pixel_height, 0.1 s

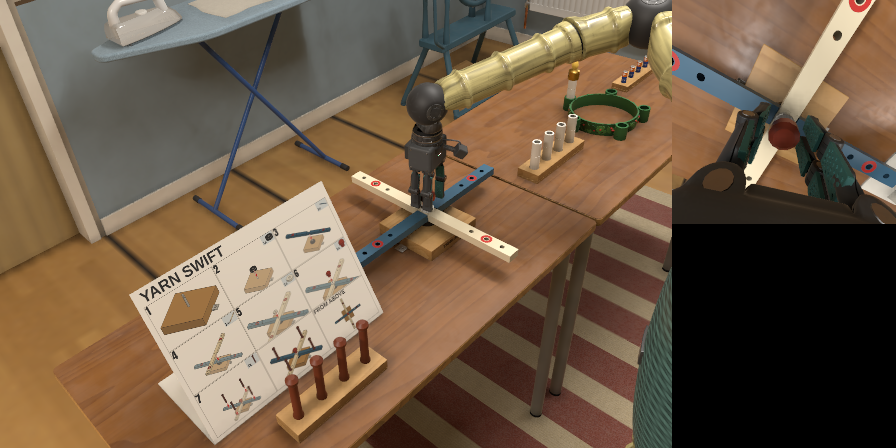R 134 857 1188, 0 100 0, -55 0 -83, 45. Base. Camera 959, -5 61 79, 100 9 0

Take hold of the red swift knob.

R427195100499450500500 B500500500
